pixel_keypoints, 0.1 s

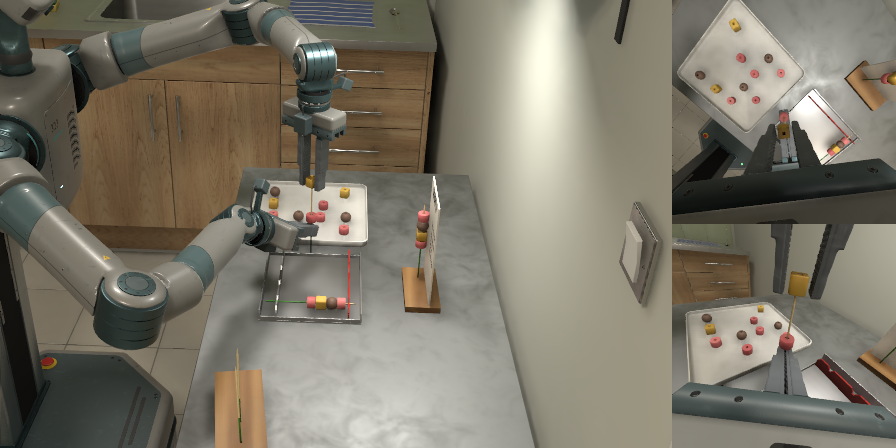R -54 12 1810, 54 2 84, 79 34 -52, 2. L -49 -88 1751, -4 86 51, 79 34 -51, 29. Base. Camera 1005, 3 -86 -51

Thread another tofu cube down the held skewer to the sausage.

R440507501471507500477511502 L477356500486441499465429501 B500500500
